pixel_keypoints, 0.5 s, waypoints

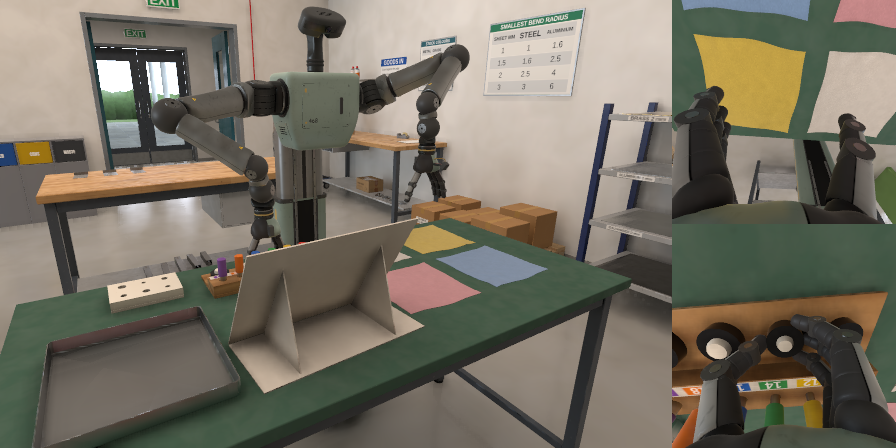R -217 118 1326, 3 95 31, 86 -18 47, 39, tips 0 -28 145, 23 17 147, 0 29 146, -23 16 146. L 312 -102 1470, 0 95 30, -86 16 -49, 126, tips 0 76 145, 23 -74 147, 0 -74 147, -23 -74 147. Base. Camera 537, 0 -95 -30

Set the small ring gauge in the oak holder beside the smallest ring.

R429502500422558499441550502t500498500i500501500m500501500r500501500 L588405500 B500500500
